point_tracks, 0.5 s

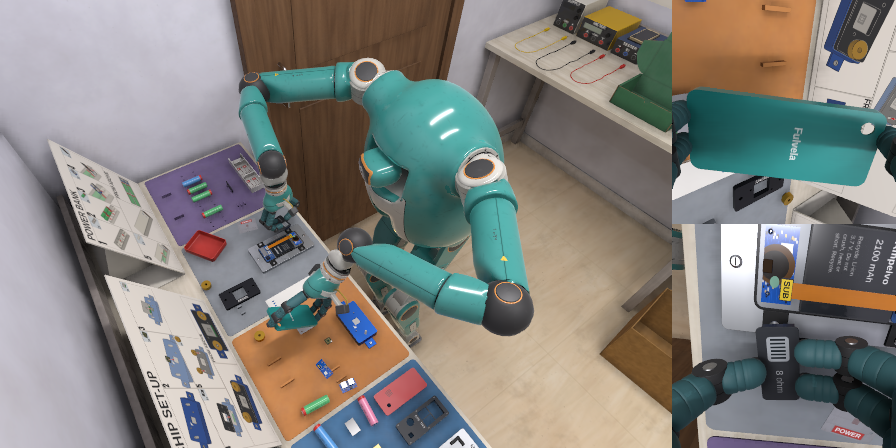R -159 -3 1252, 1 62 78, -72 55 -43, 16, tips 0 -19 130, 12 14 130, -12 14 130. L -90 210 961, -55 71 44, -64 -2 -77, 120, tips 0 69 145, 12 -66 147, -12 -68 147. Base. Camera 1008, 0 -63 -78
0: (276.4, 194.5, 1.158)
1: (285.9, 218.8, 1.260)
2: (276.4, 225.5, 1.244)
3: (0.000, -0.019, 0.130)
4: (0.012, 0.014, 0.130)
5: (-0.012, 0.014, 0.130)
10: (323.5, 281.2, 0.909)
11: (271.8, 320.7, 0.908)
12: (315.8, 311.5, 1.015)
13: (0.000, 0.069, 0.145)
14: (0.012, -0.066, 0.147)
15: (-0.012, -0.068, 0.147)
base: (0.000, 0.000, 0.000)

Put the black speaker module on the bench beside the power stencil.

0: (268.1, 195.5, 1.193)
1: (277.1, 219.0, 1.293)
2: (272.2, 223.4, 1.284)
3: (0.000, -0.016, 0.128)
4: (0.012, 0.011, 0.129)
5: (-0.012, 0.012, 0.129)
10: (323.5, 281.1, 0.909)
11: (274.5, 320.1, 0.913)
12: (313.7, 311.9, 1.009)
13: (0.000, 0.057, 0.148)
14: (0.012, -0.056, 0.150)
15: (-0.012, -0.059, 0.150)
